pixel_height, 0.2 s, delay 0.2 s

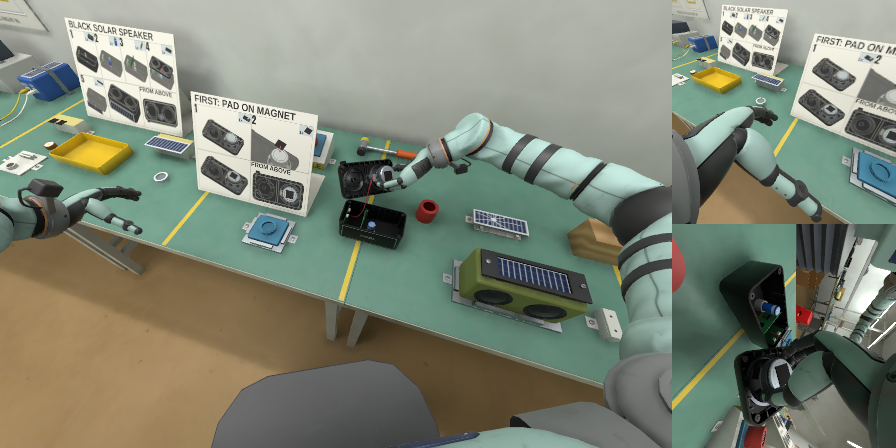R 136 432 454, -55 61 57, -62 16 -77, 41, tips 13 10 105, 19 63 105, 3 64 106. L -377 392 303, 65 73 24, 52 -19 -84, 81, tips 13 24 95, 17 -103 96, 4 -104 96. Base. Head -8 47. Camera 553, 2 81 58, 100 -2 0

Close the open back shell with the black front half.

R383174129525481512485t502523496i499486497m501491498 L173203159477493477500t500498501i500502501m500502502 B500500500
